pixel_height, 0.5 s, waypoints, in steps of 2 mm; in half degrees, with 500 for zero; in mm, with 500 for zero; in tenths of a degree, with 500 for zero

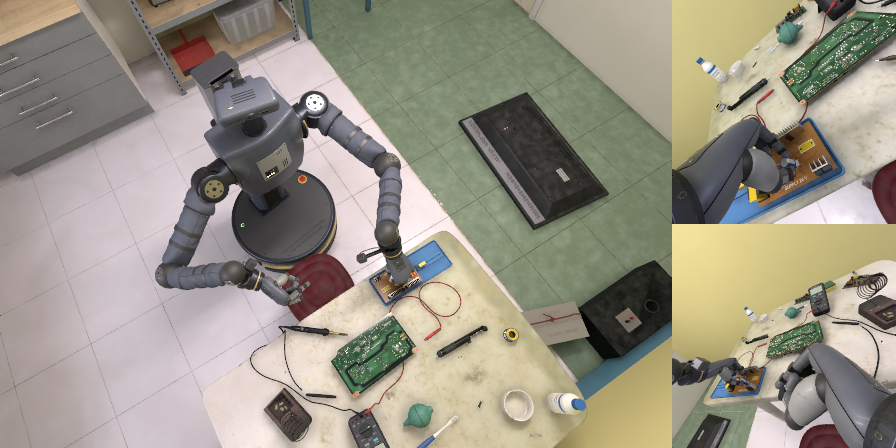R -136 1224 298, 82 42 39, 40 8 -91, 0, tips 21 44 80, 18 48 125, 6 44 75, -10 40 66, -22 39 60. L 143 1337 345, -6 100 6, -54 -8 84, 4, tips 15 -32 124, 17 -57 126, 7 -45 63, -10 -42 56, -22 -42 51. Base. Camera 2137, -3 93 38, 100 4 0

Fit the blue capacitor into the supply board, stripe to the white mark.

R305283457t500500500i500500500m500500500r500500500l500501500 L392278394500500500496t502486496i502515494m500500500r500500500l501501500 B500500500
